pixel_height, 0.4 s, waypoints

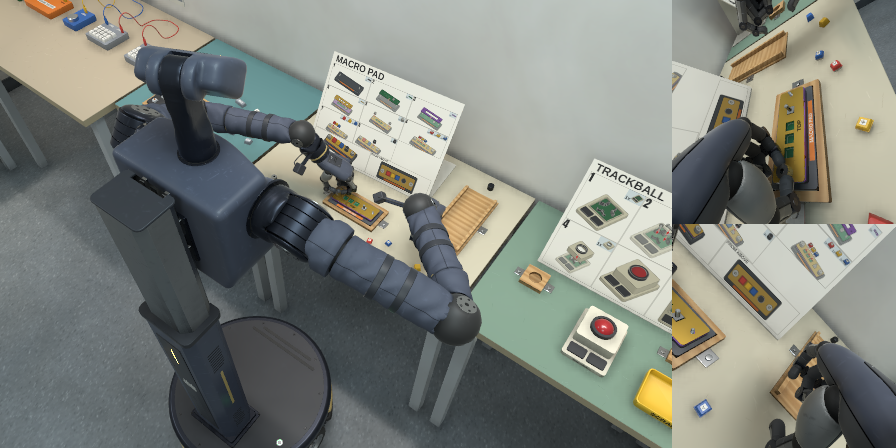R 207 1164 911, 0 100 0, 40 0 92, 32, tips 15 14 108, 16 79 109, 6 43 74, -10 40 66, -21 39 59. L 0 1216 1076, 0 100 1, -98 0 22, 3, tips 19 -33 106, 18 -60 107, 7 -44 68, -9 -40 61, -21 -39 55. Base. Camera 1236, -1 78 62, 100 1 0

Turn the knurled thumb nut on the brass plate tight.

R417226072500500500501t500500501i500500500m500500500r500500500l501500500 L339193020500583501497t500489494i502511495m500500496r500499497l500499497 B500500500
